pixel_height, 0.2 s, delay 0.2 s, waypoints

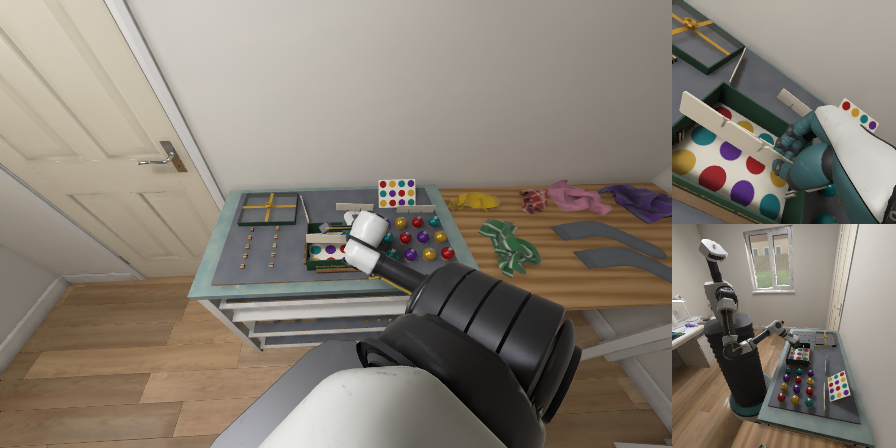R 38 592 462, -10 99 8, -6 -9 99, 0, tips 15 40 123, 23 52 125, 6 52 125, -10 43 56, -22 41 51. Base. Head -42 49. Camera 717, 0 75 66, 100 0 0

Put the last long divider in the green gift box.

R347238113505498502501t501517494i499493498m499492496r500500500l500500500 B500500500 E501499
